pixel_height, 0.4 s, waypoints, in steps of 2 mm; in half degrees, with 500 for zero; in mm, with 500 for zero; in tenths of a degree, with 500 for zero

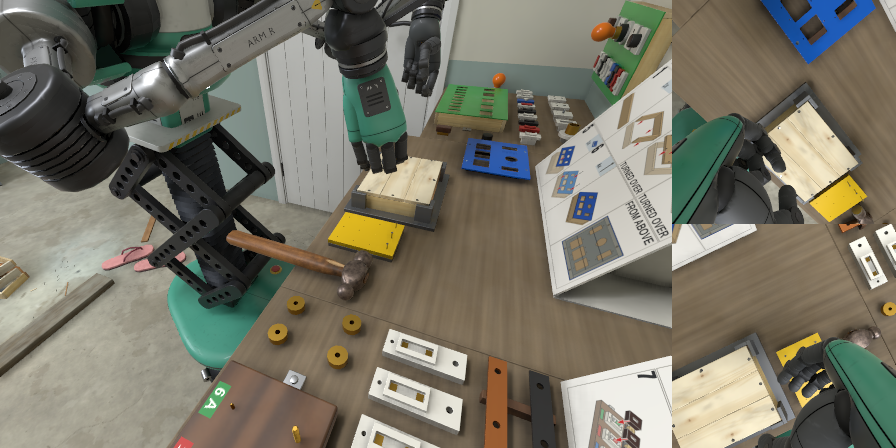R 76 211 480, 13 69 71, 25 67 -69, 52, tips 15 13 124, 21 80 125, 4 80 125, -12 81 121, -28 83 109. L 170 186 672, -30 44 -85, -25 -89 -37, 6, tips 18 -32 106, 18 -62 108, 7 -44 74, -10 -41 66, -22 -39 60. Base. Camera 1185, -1 62 78, 100 2 0

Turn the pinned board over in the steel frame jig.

R396127492529533509499t499500500i500500500m500500500r500500500l501501500 L422087498500500500501t500500500i500500500m500500500r500500499l500500500 B500500500
